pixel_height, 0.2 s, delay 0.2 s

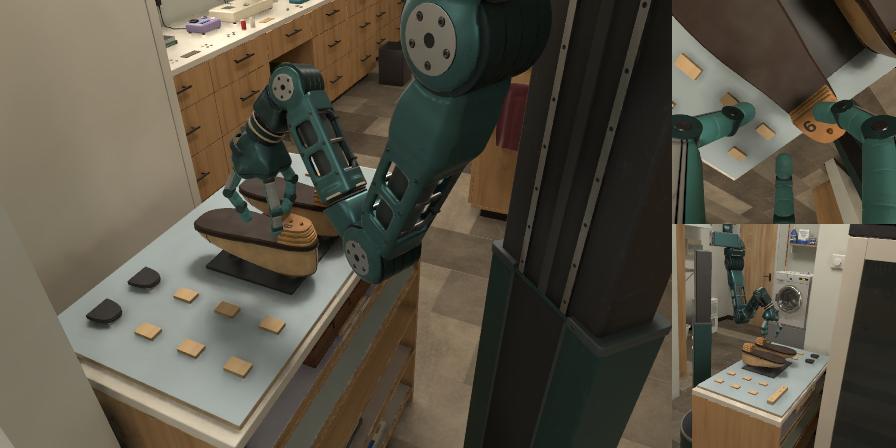R -141 497 759, 0 100 -1, 99 0 -16, 63, tips 0 -40 152, 34 20 152, -35 20 152. Base. Camera 664, -3 57 82, 100 5 0

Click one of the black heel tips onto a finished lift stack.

R206225168500500500501t500500500i500500500m500500500 B500500500
